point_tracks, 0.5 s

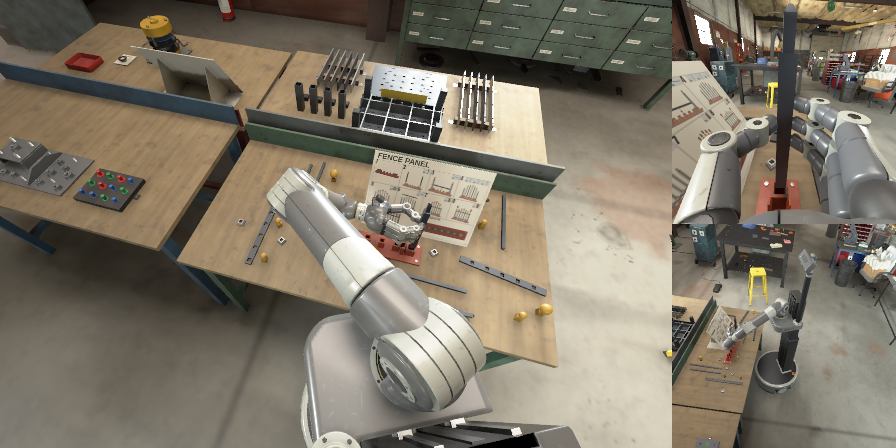R 267 4 999, 96 23 -14, -28 82 -51, 14, tips 0 -19 174, 30 18 177, 0 18 177, -30 18 177. Base. Head -10 58. Camera 1051, 0 -53 -85
0: (380.4, 215.7, 1.016)
1: (417.0, 220.0, 1.007)
2: (415.5, 228.5, 0.990)
3: (0.000, -0.019, 0.174)
4: (0.030, 0.018, 0.177)
5: (0.000, 0.018, 0.177)
6: (-0.030, 0.018, 0.177)
base: (0.000, 0.000, 0.000)
head: (-0.176, 1.014)

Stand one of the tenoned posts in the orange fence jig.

0: (379.7, 216.8, 1.025)
1: (415.6, 222.6, 1.012)
2: (414.8, 227.7, 1.002)
3: (0.000, 0.002, 0.164)
4: (0.030, 0.006, 0.173)
5: (0.000, 0.005, 0.172)
6: (-0.030, 0.006, 0.173)
